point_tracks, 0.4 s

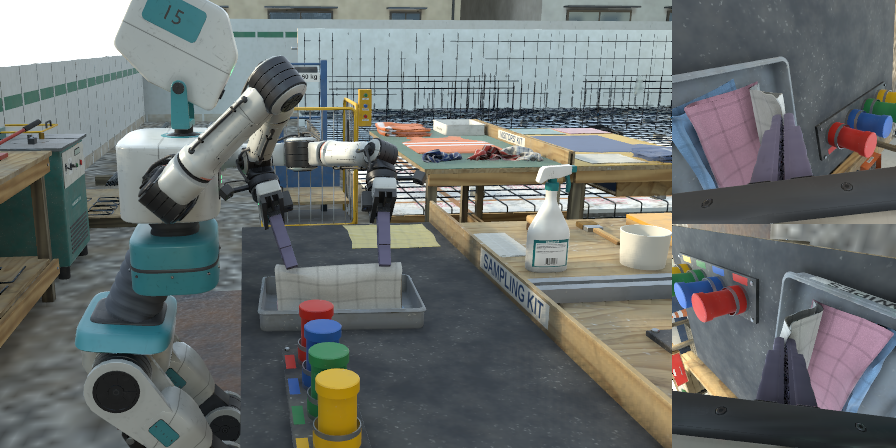R -93 82 1478, 32 86 -39, -4 43 90, 2. L 101 78 1494, 0 91 -42, 4 -42 -91, 2. Base. Camera 558, 0 -97 -24
0: (272.7, 212.9, 1.526)
1: (289.5, 260.7, 1.468)
2: (289.6, 264.8, 1.488)
10: (381.7, 208.9, 1.544)
11: (384.1, 258.7, 1.483)
12: (383.0, 262.8, 1.504)
base: (0.000, 0.000, 0.000)

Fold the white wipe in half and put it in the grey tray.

0: (272.9, 215.4, 1.545)
1: (289.1, 264.1, 1.493)
2: (289.3, 267.3, 1.512)
10: (380.6, 212.0, 1.562)
11: (382.6, 262.3, 1.504)
12: (381.4, 266.2, 1.527)
